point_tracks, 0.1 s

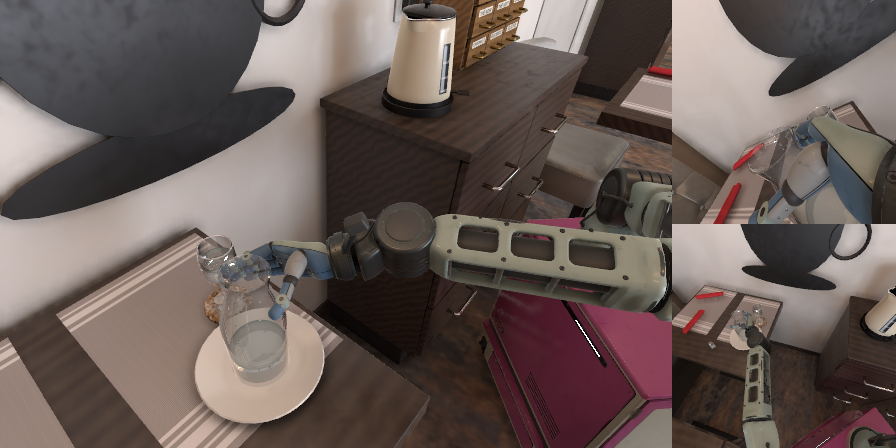R -113 86 526, -70 61 -37, -68 -41 61, 81, tips 13 -16 101, 18 93 103, 3 95 102, -10 96 99, -24 93 82. Camera 585, 1 -77 -64
0: (314.0, 231.9, 0.570)
1: (270.4, 310.0, 0.495)
2: (227.6, 270.6, 0.556)
3: (0.013, -0.016, 0.101)
4: (0.018, 0.093, 0.103)
5: (0.003, 0.095, 0.102)
6: (-0.010, 0.096, 0.099)
7: (-0.024, 0.093, 0.082)

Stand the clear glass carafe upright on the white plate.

0: (316.8, 229.5, 0.572)
1: (273.8, 307.0, 0.497)
2: (230.8, 268.0, 0.558)
4: (0.018, 0.096, 0.100)
